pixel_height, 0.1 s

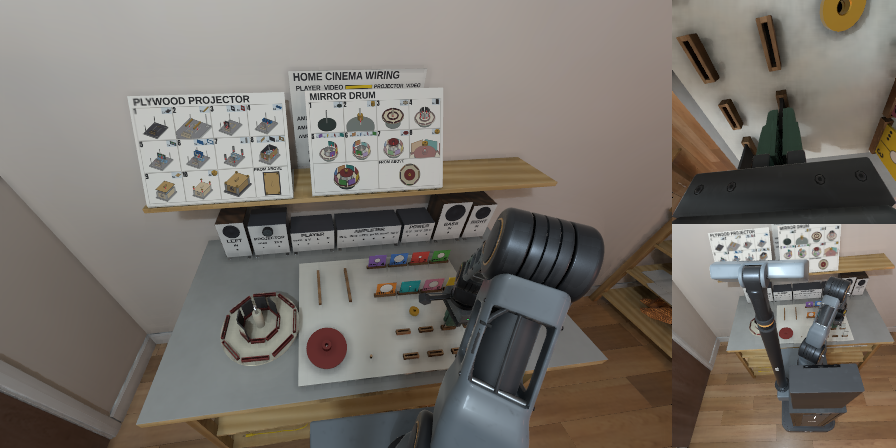R 339 685 400, 0 100 0, -11 0 99, 3. Base. Head -6 39. Camera 740, 0 63 78, 100 0 0

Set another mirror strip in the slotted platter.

R451318058500500500497 B500500500
